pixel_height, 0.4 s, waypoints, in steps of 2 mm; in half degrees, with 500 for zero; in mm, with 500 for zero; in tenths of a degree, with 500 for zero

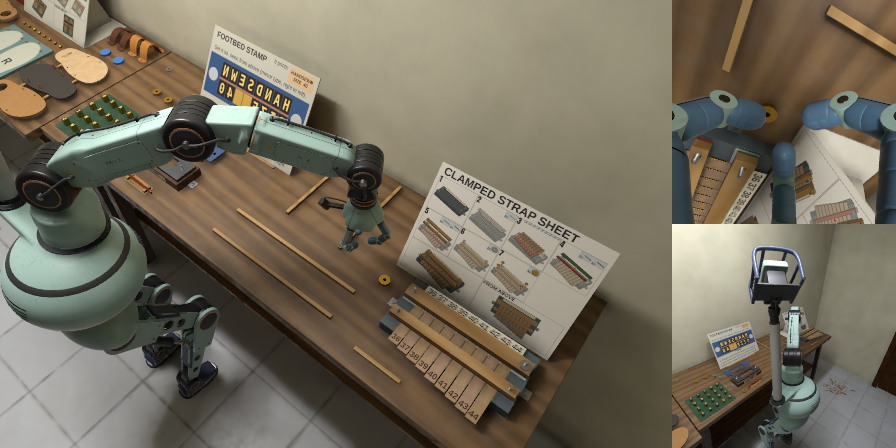R 63 1009 733, 1 100 0, 69 0 73, 29, tips 0 -23 133, 19 11 133, -20 11 132. Base. Camera 1954, 0 79 61, 100 0 0

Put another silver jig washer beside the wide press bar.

R361240473500500500499t500499500i500500500m501500500 B499562500
